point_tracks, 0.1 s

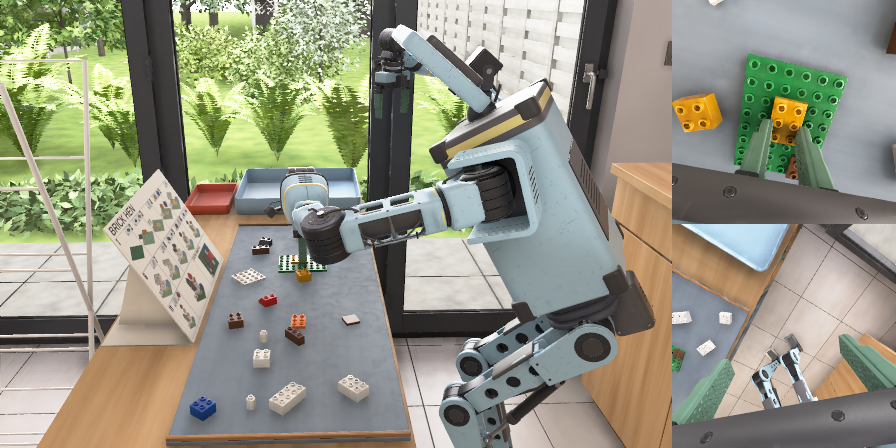R 171 -346 1805, 0 93 36, 70 -26 66, 110. L -89 83 1570, 0 93 36, -6 -36 93, 25. Base. Camera 1446, 0 -93 -36
0: (391.9, 70.5, 1.761)
1: (376.7, 113.4, 1.762)
2: (403.8, 107.8, 1.848)
10: (301.0, 212.1, 1.526)
11: (301.8, 250.8, 1.591)
12: (301.8, 257.7, 1.549)
base: (0.000, 0.000, 0.000)

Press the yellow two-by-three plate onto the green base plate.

0: (391.6, 70.7, 1.762)
1: (376.4, 113.7, 1.762)
2: (403.6, 108.0, 1.848)
10: (300.7, 215.6, 1.530)
11: (301.8, 254.8, 1.590)
12: (301.9, 260.3, 1.557)
